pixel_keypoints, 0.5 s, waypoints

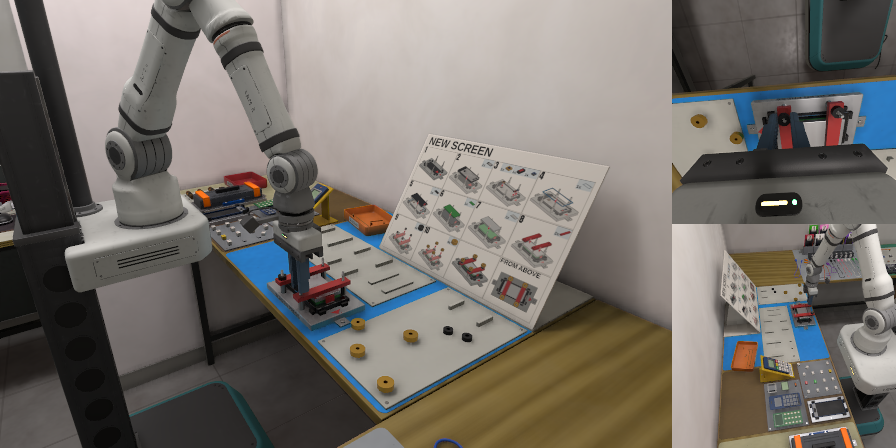R -69 116 842, 3 93 37, -55 -29 79, 17. Base. Camera 1305, -3 -93 -37

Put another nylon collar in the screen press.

R459510505468600508460590502 B500500500
